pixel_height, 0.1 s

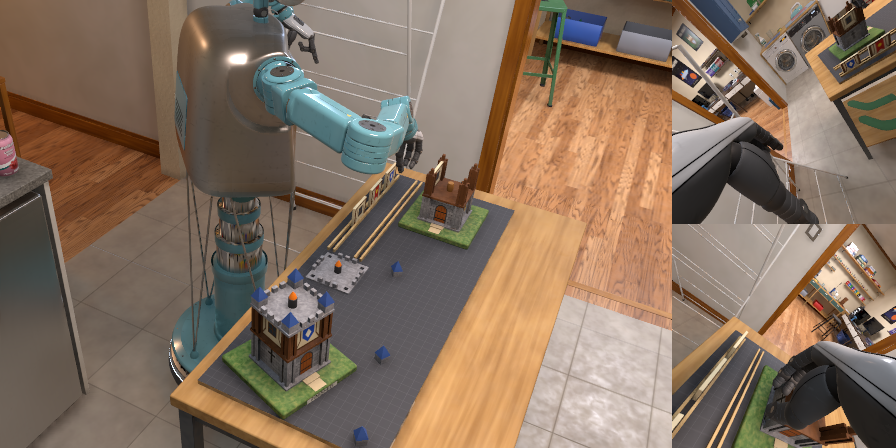R 249 879 1550, 0 100 0, 62 0 79, 21, tips 15 29 125, 24 65 126, 6 65 125. L -53 825 2112, 0 100 0, -100 0 7, 64, tips 15 8 124, 15 -100 126, 6 -43 74. Base. Camera 1059, 4 57 82, 100 -7 0

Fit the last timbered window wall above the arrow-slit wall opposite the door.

R397169167500468500500t500500500i500500500m500499500 L300057234500500500499t500499500i500498500m500500500
